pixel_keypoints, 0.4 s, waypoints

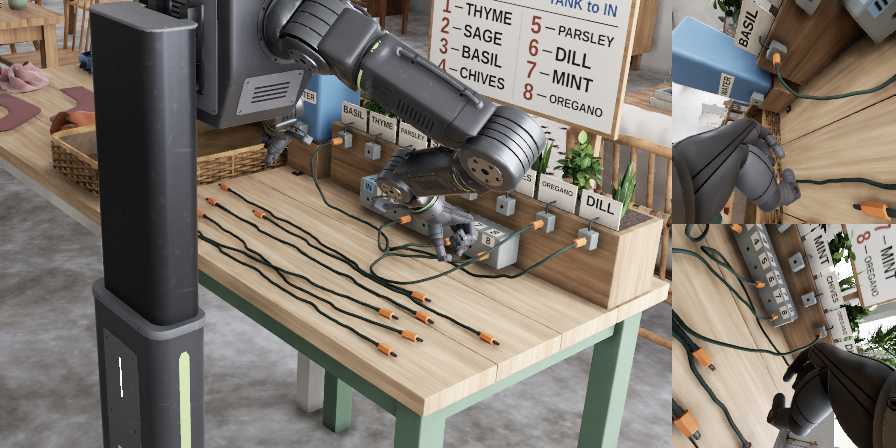R 211 63 1696, 26 96 12, 66 -27 70, 9, tips 15 24 91, 15 55 91, 5 36 62, -8 34 56, -18 34 49. L -145 -137 2119, -43 77 47, -29 37 -88, 8, tips 15 -25 90, 15 -55 92, 6 -37 62, -8 -34 55, -18 -33 50. Base. Camera 826, 4 -92 -39

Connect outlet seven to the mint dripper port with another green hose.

R597450503609551502620543504t500500500i500500500m500500500l500500500 L453340504429409503434403503t500500500i500500500m500500500r500500499l500500500 B500575495
